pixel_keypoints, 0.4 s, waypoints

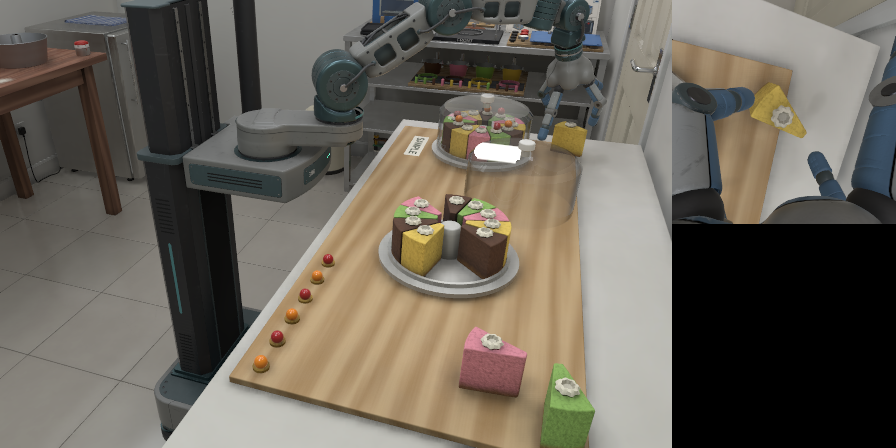R 583 -269 1418, 28 75 59, 63 32 -71, 88, tips 0 -53 157, 124 0 138, 0 53 157, -124 0 138. Base. Camera 574, 0 -87 -49

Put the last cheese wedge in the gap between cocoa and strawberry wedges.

R732292516713349517755363514t500500500i500500500m500500500r500500500 B500500500
